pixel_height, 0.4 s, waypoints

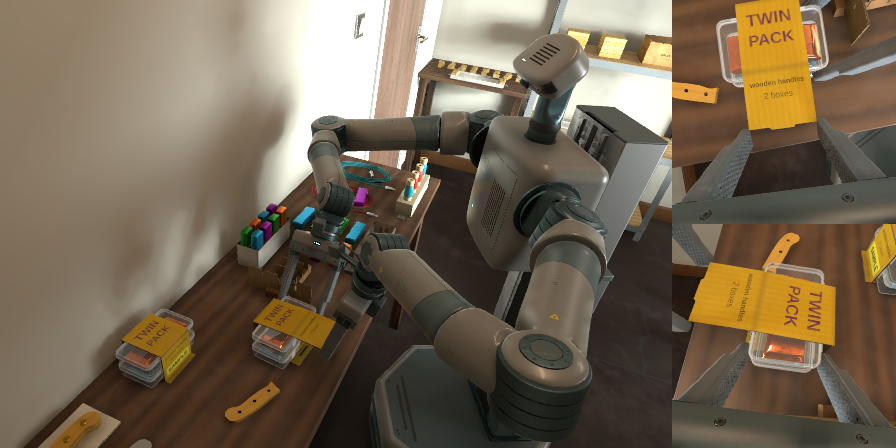R -18 773 804, -25 82 -52, -90 0 44, 89. L 64 745 691, -25 96 12, 44 0 90, 84. Camera 833, 5 56 83, 100 -8 0

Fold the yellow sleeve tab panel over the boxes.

R299302070503500498539 L330350040500500500498
